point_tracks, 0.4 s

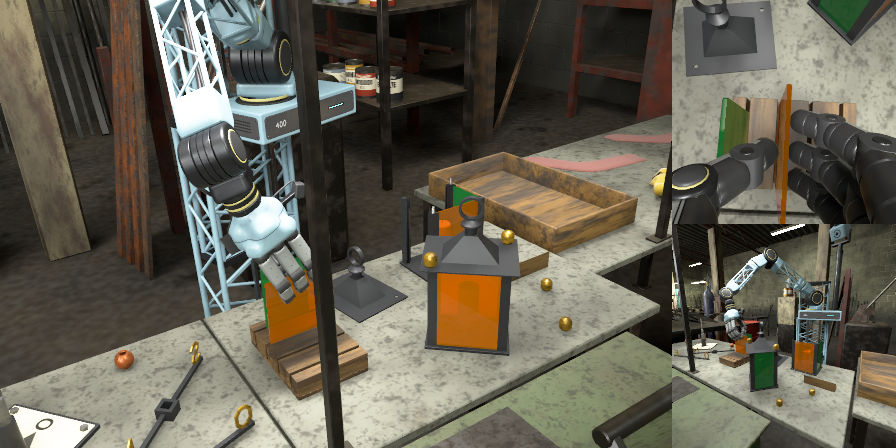R -74 97 1092, 40 72 56, 51 33 -79, 7, tips 0 -17 176, 30 14 178, 0 13 178, -30 13 178. Base. Camera 1486, -6 -90 -42
0: (261.1, 229.2, 1.025)
1: (289.5, 274.8, 1.103)
2: (296.6, 281.1, 1.082)
3: (0.000, -0.017, 0.176)
4: (0.030, 0.014, 0.178)
5: (0.000, 0.013, 0.178)
6: (-0.030, 0.013, 0.178)
base: (0.000, 0.000, 0.000)

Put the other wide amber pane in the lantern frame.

0: (261.1, 229.1, 1.025)
1: (290.4, 275.5, 1.100)
2: (295.5, 280.1, 1.085)
3: (0.000, -0.003, 0.171)
4: (0.030, 0.005, 0.176)
5: (0.000, 0.005, 0.176)
6: (-0.030, 0.004, 0.176)
